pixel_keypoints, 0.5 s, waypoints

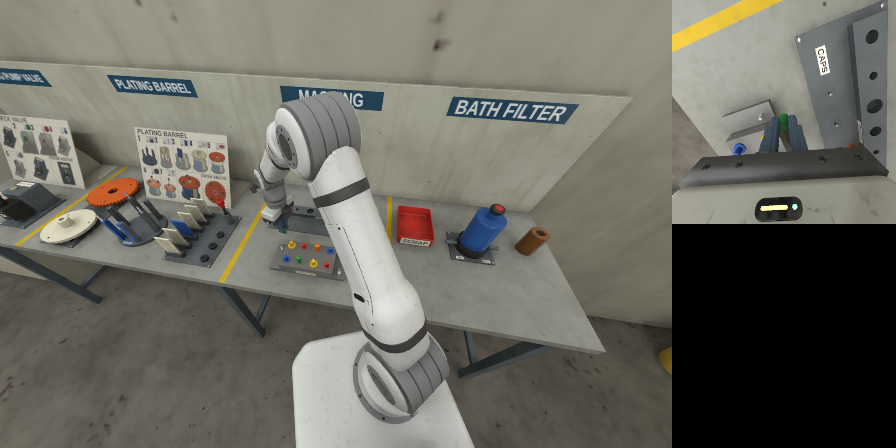R -189 13 805, 0 67 74, 42 -67 61, 13. Camera 694, 0 -67 -74

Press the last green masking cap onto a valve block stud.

R435483469441523476443516469
